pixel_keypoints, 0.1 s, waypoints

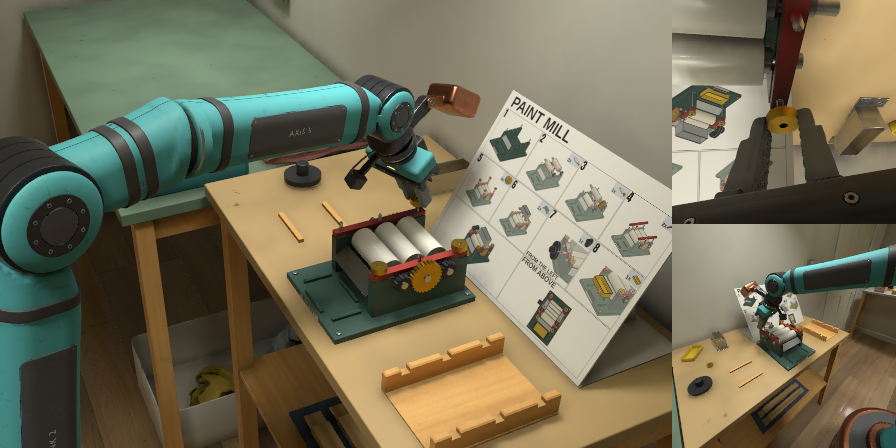R 137 -48 1398, 33 55 77, -71 -39 59, 23. Camera 844, 1 -84 -55

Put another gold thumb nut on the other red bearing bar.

R561396503593471499567451506
